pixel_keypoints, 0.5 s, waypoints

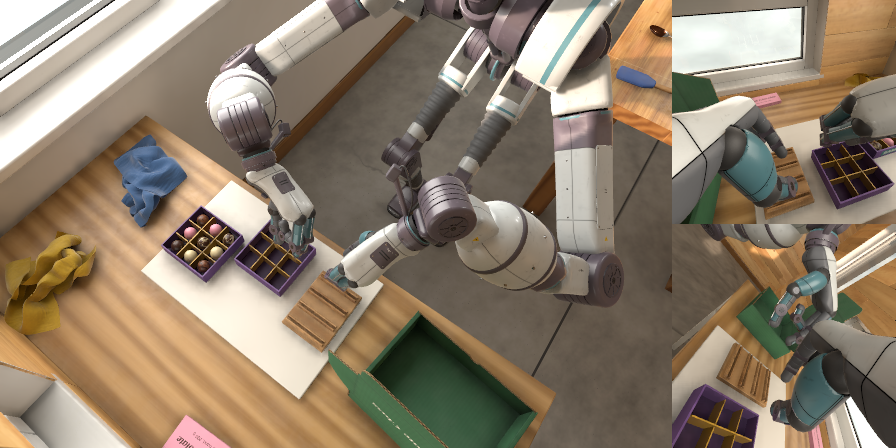R -97 40 967, -12 78 61, 72 50 -49, 17, tips 21 32 153, 23 84 155, 9 55 93. L 11 77 931, -38 16 91, 60 -70 37, 17, tips 21 -32 153, 23 -84 155, 9 -54 93. Base. Camera 1038, 0 -46 -89

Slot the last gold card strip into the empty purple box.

done
